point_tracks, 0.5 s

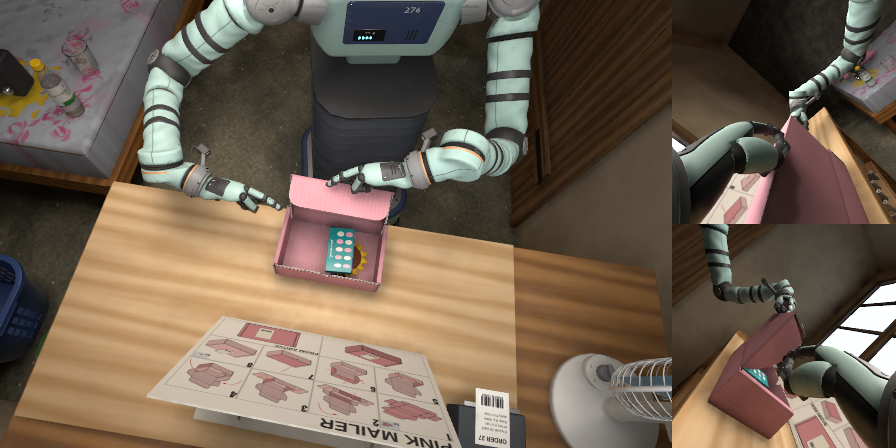R -158 -25 810, 53 54 66, 76 6 -65, 0, tips 28 65 80, 25 92 102, 4 34 54. L 37 -60 749, -47 40 79, 87 7 48, 0, tips 28 -66 80, 23 -93 102, 5 -34 54. Base. Camera 1600, 5 -39 -92
0: (214.9, 174.1, 0.731)
1: (254.5, 210.4, 0.817)
2: (260.7, 210.8, 0.803)
3: (0.028, 0.065, 0.080)
4: (0.025, 0.092, 0.102)
5: (0.004, 0.034, 0.054)
10: (391.3, 157.6, 0.654)
11: (359.0, 191.7, 0.754)
12: (350.0, 190.6, 0.744)
13: (0.028, -0.066, 0.080)
14: (0.023, -0.093, 0.102)
15: (0.005, -0.034, 0.054)
base: (0.000, 0.000, 0.000)

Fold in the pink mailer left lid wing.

0: (214.8, 222.4, 0.696)
1: (248.0, 255.0, 0.791)
2: (254.9, 257.6, 0.779)
3: (0.028, 0.066, 0.080)
4: (0.024, 0.092, 0.102)
5: (0.004, 0.033, 0.054)
10: (390.1, 160.0, 0.657)
11: (359.3, 194.0, 0.758)
12: (350.2, 193.0, 0.749)
14: (0.023, -0.076, 0.106)
